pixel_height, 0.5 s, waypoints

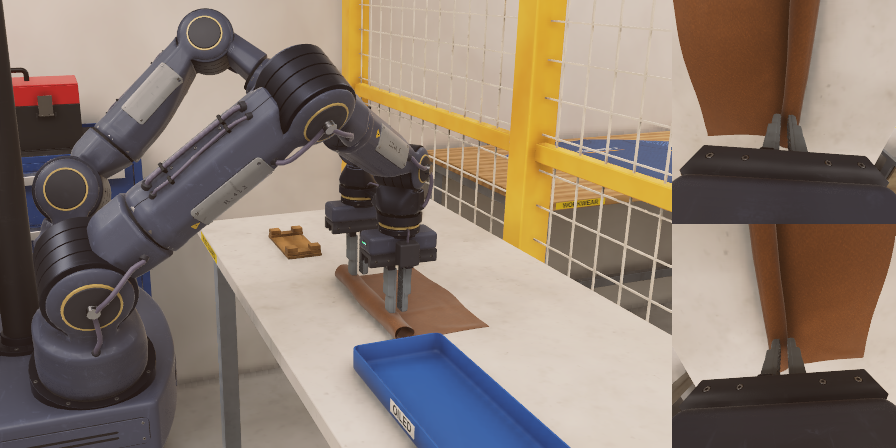R 96 492 1145, -1 100 0, 94 1 33, 10. L 40 492 1309, 0 100 0, -95 0 -33, 9. Base. Camera 531, 0 30 95, 100 0 0

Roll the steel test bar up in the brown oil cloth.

R383295054500499500501 L346259054500499500501 B500500500
